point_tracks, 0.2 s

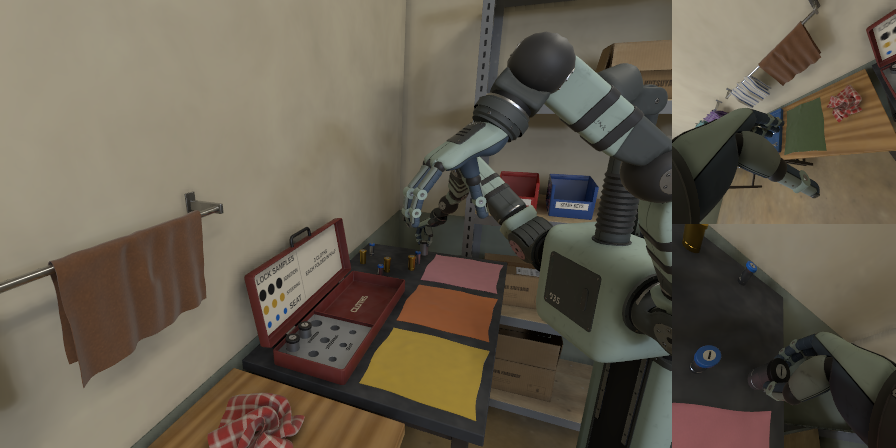R 351 75 1573, 2 95 30, -55 -24 80, 26, tips 13 18 104, 20 57 105, 5 56 105, -8 34 49. L 142 -13 509, 2 95 30, 99 -7 14, 81, tips 13 10 103, 18 -89 104, 3 -89 105, -11 -90 102. Base. Camera 616, -2 -95 -30
0: (424.8, 212.7, 1.537)
1: (427.4, 243.3, 1.555)
2: (419.0, 240.1, 1.591)
3: (0.013, 0.018, 0.104)
4: (0.020, 0.057, 0.105)
5: (0.005, 0.056, 0.105)
6: (-0.008, 0.034, 0.049)
10: (451.8, 116.1, 0.472)
11: (481.8, 210.1, 0.516)
12: (407.8, 215.0, 0.502)
13: (0.013, 0.010, 0.103)
14: (0.018, -0.089, 0.104)
15: (0.003, -0.089, 0.105)
16: (-0.011, -0.090, 0.102)
base: (0.000, 0.000, 0.000)

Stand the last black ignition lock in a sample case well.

0: (425.1, 205.8, 1.529)
1: (426.4, 236.1, 1.552)
2: (420.7, 234.1, 1.577)
3: (0.013, 0.033, 0.101)
4: (0.019, 0.048, 0.103)
5: (0.005, 0.049, 0.103)
6: (-0.008, 0.035, 0.047)
10: (452.1, 116.2, 0.472)
11: (481.9, 210.4, 0.516)
12: (407.8, 215.2, 0.501)
